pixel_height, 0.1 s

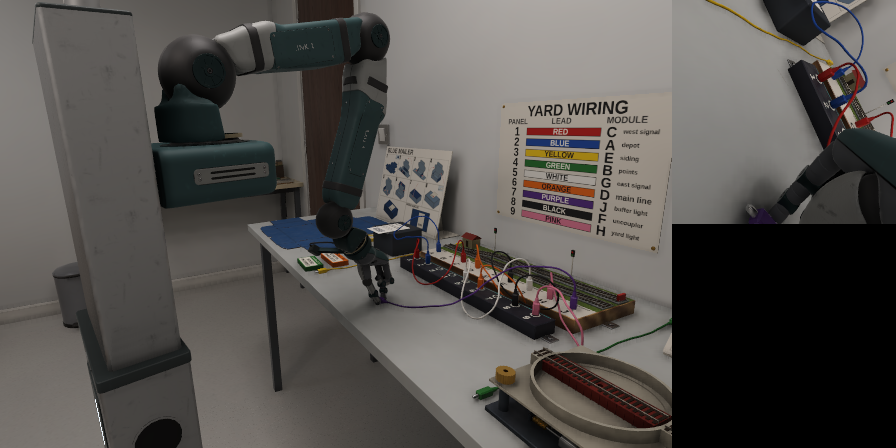R 85 402 902, 17 98 -12, 64 -2 77, 2, tips 15 34 124, 16 59 126, 7 44 73. Base. Camera 417, -1 24 97, 100 4 0

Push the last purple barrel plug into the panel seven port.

R380296014511523512498t500502499i500497499m500500500 B500500500
